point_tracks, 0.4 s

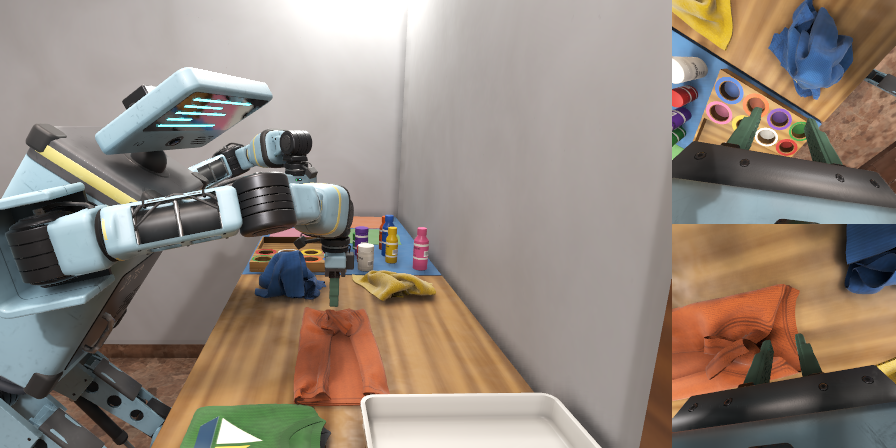R -5 178 1082, -2 98 22, -3 -22 98, 32. L -116 -26 1316, -1 98 22, -93 7 -37, 60. Base. Camera 455, 2 -98 -22
0: (334.0, 249.1, 1.056)
1: (333.1, 301.3, 1.057)
2: (332.6, 293.1, 1.107)
10: (295.1, 173.1, 1.289)
11: (282.0, 214.9, 1.301)
12: (308.3, 213.2, 1.331)
base: (0.000, 0.000, 0.000)

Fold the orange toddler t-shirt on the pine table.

0: (334.0, 255.2, 1.060)
1: (333.2, 307.2, 1.061)
2: (332.6, 298.7, 1.111)
